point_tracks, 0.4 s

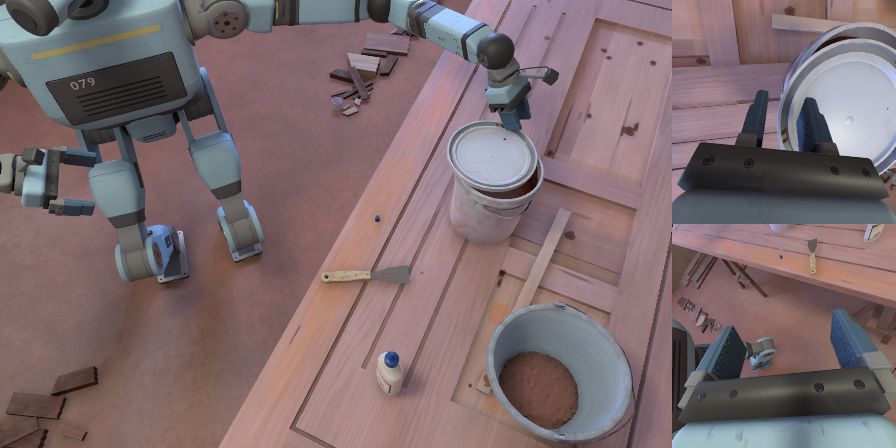R -460 -75 1040, 87 8 49, 16 89 -43, 94. L 418 -240 1293, 43 75 50, -63 65 -43, 34. Camera 2025, -3 -54 -84
0: (12.2, 174.5, 0.981)
1: (87.4, 156.6, 1.065)
2: (85.8, 209.5, 1.016)
10: (501.7, 72.5, 1.233)
11: (510.6, 125.4, 1.281)
12: (522.0, 112.1, 1.304)

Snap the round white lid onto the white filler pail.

0: (12.3, 174.3, 0.981)
1: (87.5, 156.5, 1.065)
2: (85.8, 209.3, 1.016)
10: (487.1, 62.5, 1.264)
11: (498.9, 116.8, 1.276)
12: (507.5, 107.4, 1.322)
